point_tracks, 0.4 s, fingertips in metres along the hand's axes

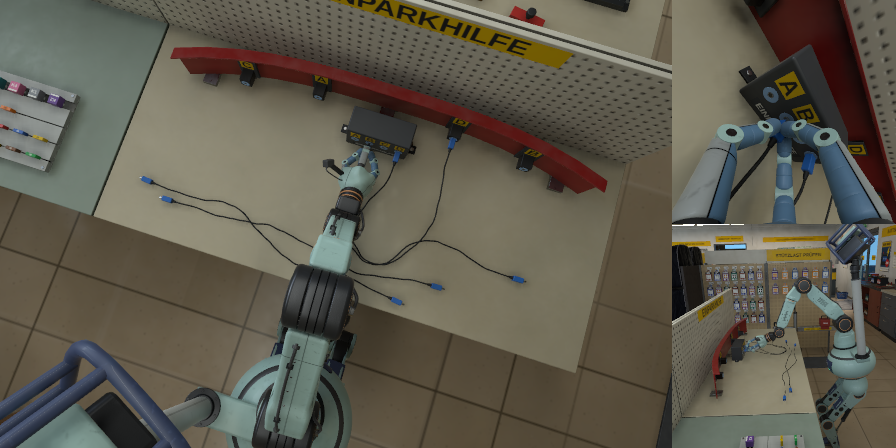R 78 -189 1168, 26 -78 57, 90 -1 -43, 5, tips 0 -13 145, 4 2 145, -13 8 145. Base. Camera 1193, 0 -13 -99
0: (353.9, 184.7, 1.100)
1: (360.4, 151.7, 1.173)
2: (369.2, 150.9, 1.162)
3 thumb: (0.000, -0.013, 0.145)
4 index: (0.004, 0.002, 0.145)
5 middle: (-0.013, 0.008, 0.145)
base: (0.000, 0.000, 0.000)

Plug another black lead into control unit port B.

0: (354.9, 181.5, 1.101)
1: (362.1, 148.7, 1.173)
2: (369.2, 148.0, 1.165)
3 thumb: (-0.002, 0.007, 0.134)
4 index: (-0.001, -0.002, 0.142)
5 middle: (0.006, -0.012, 0.129)
